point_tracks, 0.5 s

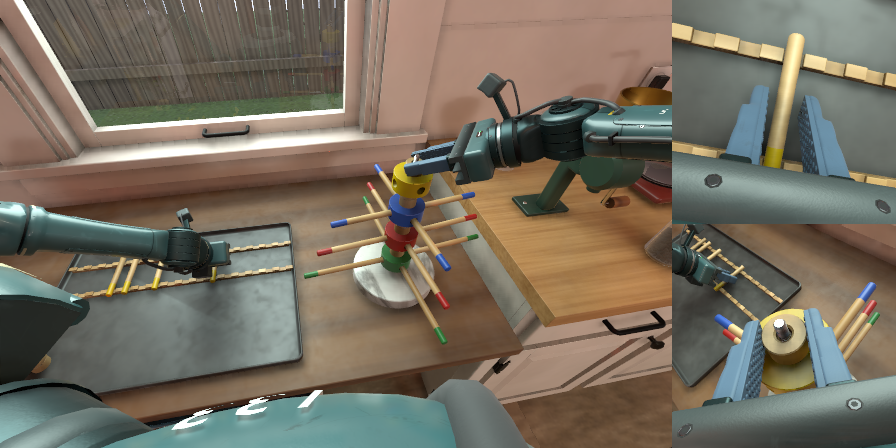R 136 -104 527, -77 7 63, 46 -63 63, 30. L -294 91 751, -9 23 97, 99 -11 12, 24. Base. Head 21 45. Camera 619, 0 -71 -71
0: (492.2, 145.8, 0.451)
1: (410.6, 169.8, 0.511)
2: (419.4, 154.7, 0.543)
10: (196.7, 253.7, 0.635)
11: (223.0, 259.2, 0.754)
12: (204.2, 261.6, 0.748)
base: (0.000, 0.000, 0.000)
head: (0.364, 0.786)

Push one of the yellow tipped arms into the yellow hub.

0: (492.1, 145.9, 0.451)
1: (411.4, 168.2, 0.514)
2: (418.4, 156.2, 0.540)
10: (197.2, 253.7, 0.635)
11: (218.0, 259.9, 0.752)
12: (209.4, 260.9, 0.750)
head: (0.361, 0.785)
